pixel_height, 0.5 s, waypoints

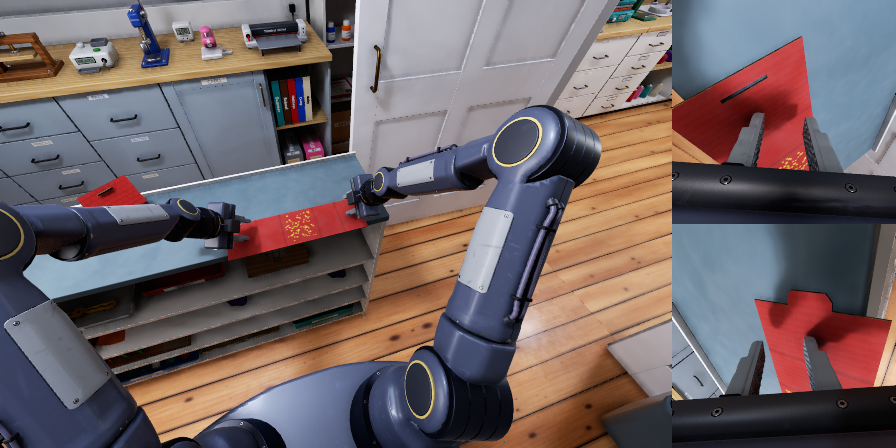R 38 616 573, -40 80 45, 18 55 -82, 37. L -251 616 478, 31 80 51, 4 -55 83, 37. Base. Camera 644, 0 78 63, 100 0 0

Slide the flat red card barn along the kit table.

R351206042512488502487 L242232043512507502487 B500500500
